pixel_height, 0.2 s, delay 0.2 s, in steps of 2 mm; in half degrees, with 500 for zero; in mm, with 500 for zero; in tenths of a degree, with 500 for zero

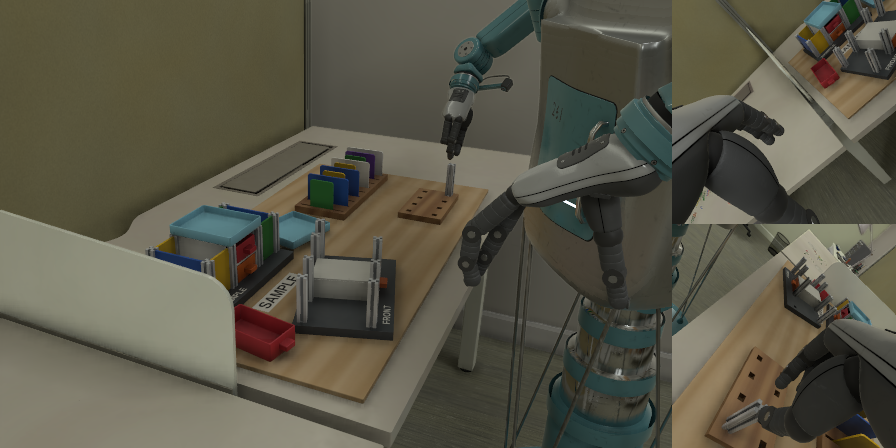R 267 402 1321, -4 100 -6, -49 -7 -87, 13, tips 15 27 124, 15 66 125, 7 44 74. L 184 256 469, 0 100 0, 91 0 -40, 96, tips 15 12 123, 21 -106 124, 4 -106 125. Base. Camera 1278, 1 40 92, 100 -2 0

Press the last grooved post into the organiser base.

R453153435501500499499t500500500i500500500m500500500 L543280511 B500500500
